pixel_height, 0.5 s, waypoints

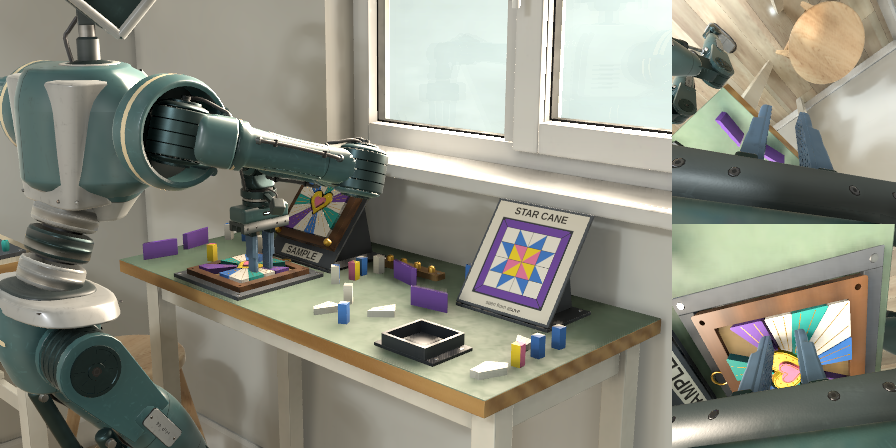R -156 536 1804, -1 100 0, -74 0 -67, 25. L -494 418 2097, 0 100 -1, 18 1 98, 28. Base. Camera 572, 0 25 97, 100 2 0

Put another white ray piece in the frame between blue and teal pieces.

R265256053499495500501 L117177154 B500500500
